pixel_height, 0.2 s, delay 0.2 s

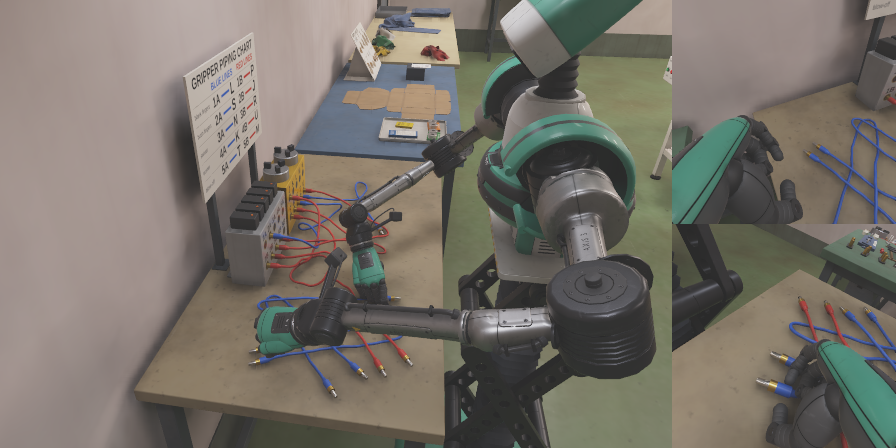R 121 816 965, 33 94 1, 2 0 -100, 13, tips 17 28 107, 18 67 108, 6 44 74, -10 40 66, -21 39 59. L -84 638 656, 10 87 49, 98 1 -21, 13, tips 18 -27 106, 17 -67 108, 6 -43 74, -10 -40 66, -22 -39 59. Base. Camera 818, 0 53 85, 100 0 0

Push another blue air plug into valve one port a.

R385301000501495499492t500505500i500492500m500500500r500500500l500500500 L289335180500500500501t500500500i500500500m500500500r500500500l500500500 B500500500
